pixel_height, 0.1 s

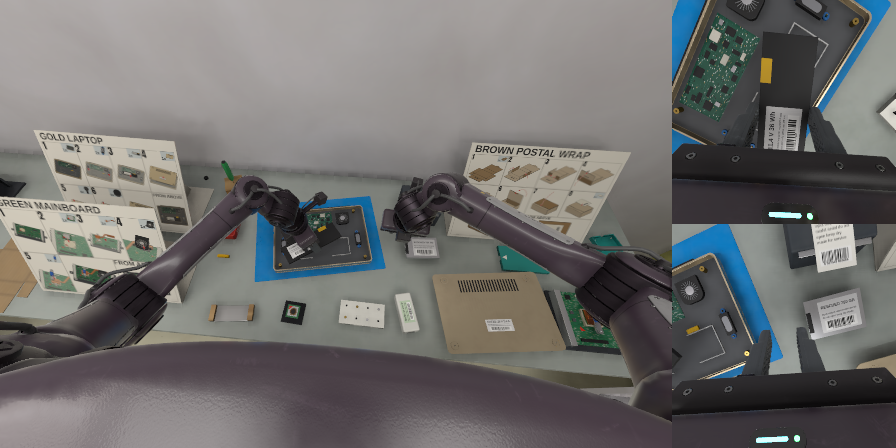R 174 674 392, 6 94 33, 98 0 -19, 28. L -70 712 382, 23 96 14, 52 0 -86, 55. Base. Camera 813, 0 85 52, 100 0 0

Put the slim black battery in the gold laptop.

R398230139 L317240078500529499490 B500500500
